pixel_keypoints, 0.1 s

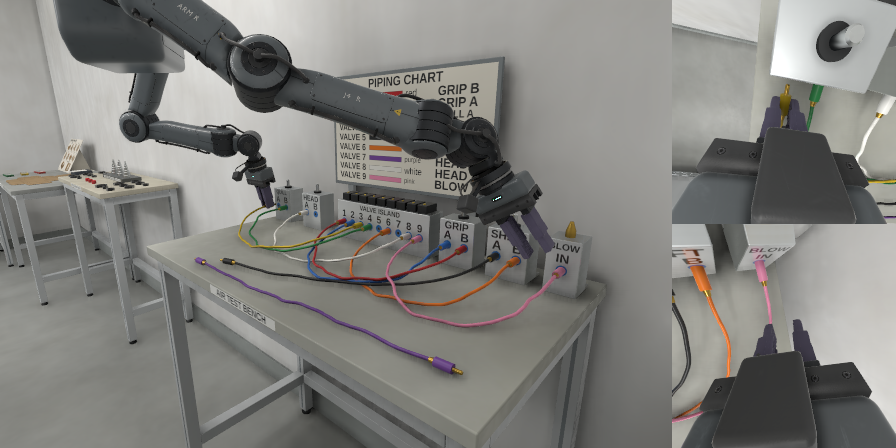R 339 38 676, 54 84 2, 58 -35 -74, 26. L -229 -69 1337, 20 89 42, 70 17 -69, 14. Base. Camera 344, -3 -96 -26

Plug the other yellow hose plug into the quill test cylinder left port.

R660443501 L422421504434471507430470501 B500500500
